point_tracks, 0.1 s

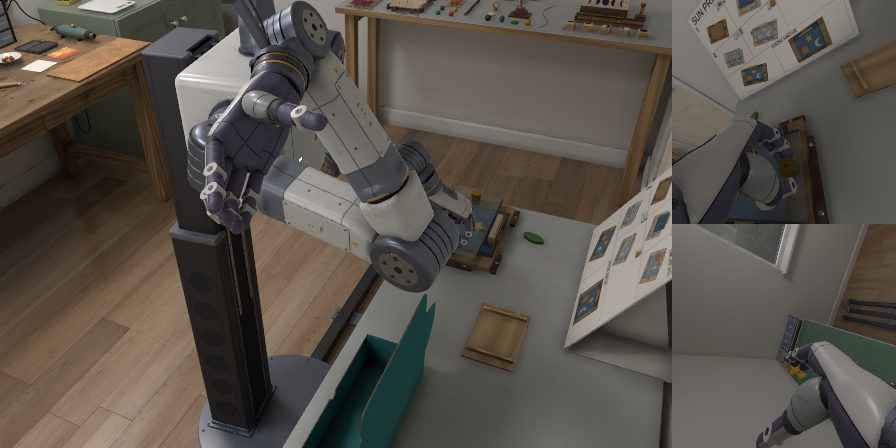R -63 -54 577, 39 50 -78, -76 65 4, 96, tips 15 -12 123, 21 106 124, 4 106 125, -13 107 122, -28 104 102. L 262 36 1440, 3 81 59, -100 -3 9, 22, tips 15 -27 124, 24 -64 125, 6 -64 125, -10 -40 66, -22 -39 60. Base. Camera 940, -3 -81 -59
0: (230.6, 114.9, 0.670)
1: (313.8, 120.9, 0.575)
2: (217.7, 205.1, 0.580)
3: (0.015, -0.012, 0.123)
4: (0.021, 0.106, 0.124)
5: (0.004, 0.106, 0.125)
6: (-0.013, 0.107, 0.122)
7: (-0.028, 0.104, 0.102)
10: (455.3, 194.6, 1.369)
11: (441.3, 238.6, 1.441)
12: (460.3, 239.2, 1.438)
13: (0.015, -0.027, 0.124)
14: (0.024, -0.064, 0.125)
15: (0.006, -0.064, 0.125)
16: (-0.010, -0.040, 0.066)
17: (-0.022, -0.039, 0.060)
base: (0.000, 0.000, 0.000)

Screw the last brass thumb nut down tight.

0: (231.1, 113.6, 0.671)
1: (314.2, 119.3, 0.576)
2: (218.2, 203.3, 0.580)
10: (454.7, 194.4, 1.369)
11: (445.6, 236.9, 1.446)
12: (455.7, 240.4, 1.434)
13: (0.016, -0.041, 0.121)
14: (0.023, -0.058, 0.124)
15: (0.006, -0.057, 0.123)
16: (-0.010, -0.040, 0.063)
17: (-0.021, -0.039, 0.057)
